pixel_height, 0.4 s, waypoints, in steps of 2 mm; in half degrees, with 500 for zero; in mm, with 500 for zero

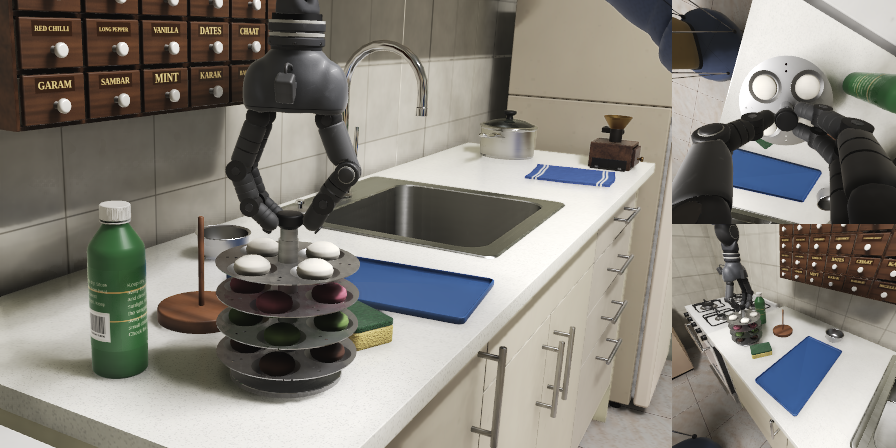R -40 206 829, 0 100 -1, -99 0 15, 24, tips 0 -24 175, 15 23 177, -15 23 176. Camera 1307, 1 25 97, 100 -4 0

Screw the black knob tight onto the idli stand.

R292214549500480499506t500498500i500504501m500504501
